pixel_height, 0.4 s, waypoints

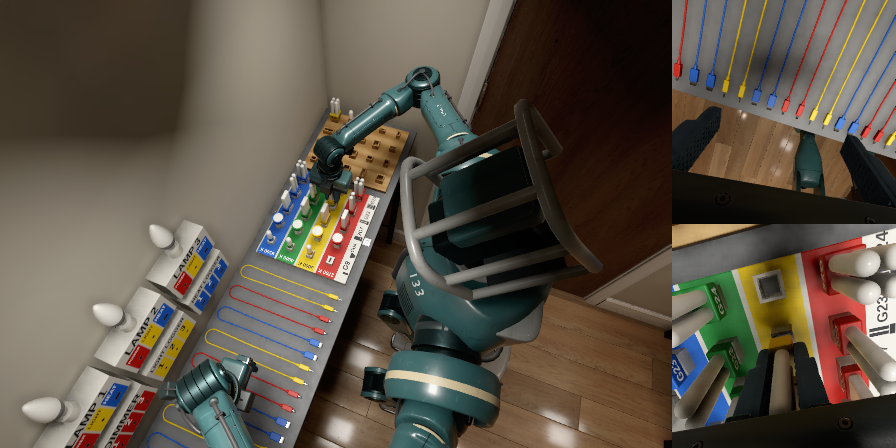R -48 975 631, 0 100 0, 93 0 -37, 19. L -215 812 68, 0 100 0, 27 0 96, 110. Base. Camera 1045, -3 87 48, 100 4 0

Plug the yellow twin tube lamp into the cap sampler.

R332201045500500500482 B500500500
